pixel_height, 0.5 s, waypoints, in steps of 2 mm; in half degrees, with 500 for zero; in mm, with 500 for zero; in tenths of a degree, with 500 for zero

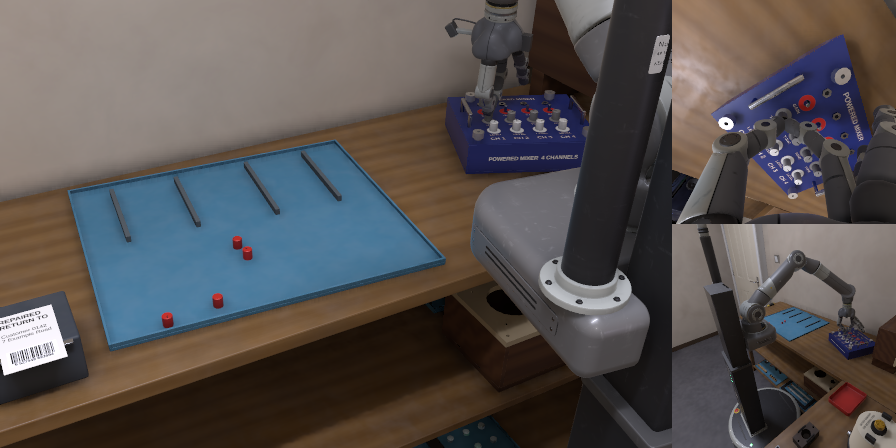R 309 639 1425, 2 100 5, 48 -5 88, 0, tips 0 -10 176, 30 117 163, 0 9 177, -30 117 163. Base. Camera 1549, 0 55 84, 100 0 0

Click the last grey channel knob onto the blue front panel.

R488111445499500500500t500532480i500487509m500456470r500486509 B500500500
